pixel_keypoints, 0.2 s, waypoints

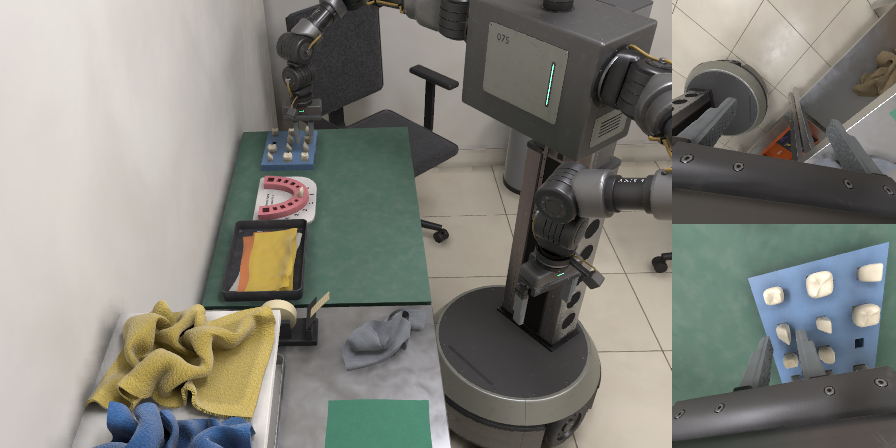R -94 -258 1966, 5 78 63, -100 2 6, 29. L 406 161 1279, 5 77 63, -89 32 -33, 108. Base. Camera 1096, -5 -78 -63

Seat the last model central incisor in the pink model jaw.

R465323504476376504460376504 L714554500 B500500500
